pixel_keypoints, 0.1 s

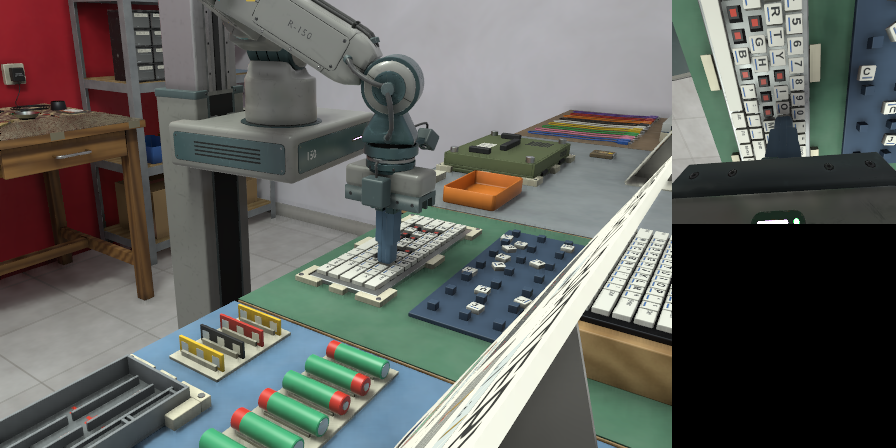R 70 39 773, 0 94 34, 82 20 -54, 0. Base. Camera 324, 1 -94 -33

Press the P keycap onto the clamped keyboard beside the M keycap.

R553424504542547505557553502 B500500500
